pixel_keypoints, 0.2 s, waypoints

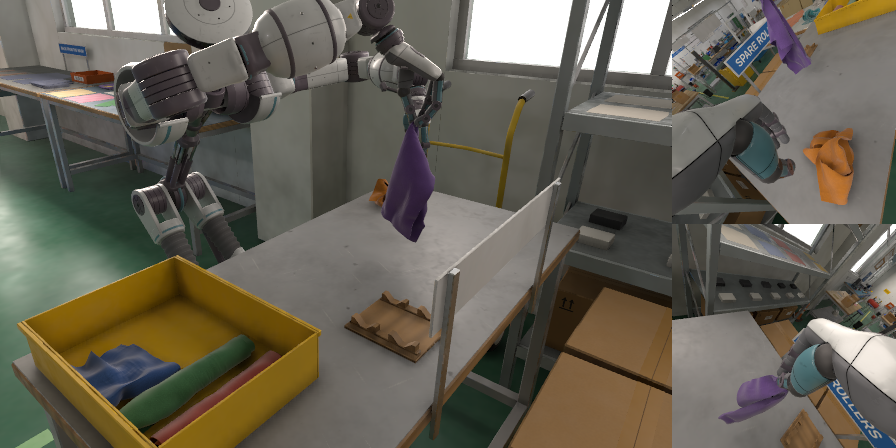R 189 -249 1127, -1 90 43, 99 7 -13, 0, tips 20 50 153, 26 64 154, 5 61 153. L 249 -235 1560, -1 91 42, -20 -42 89, 30, tips 22 -33 153, 30 -83 154, 6 -83 154. Base. Camera 1465, 1 -91 -42

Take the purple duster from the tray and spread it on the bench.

R584258500575338500584338499t505527489i502482492m502493496 L579334500573387497577392503t500500500m500499500 B500500500
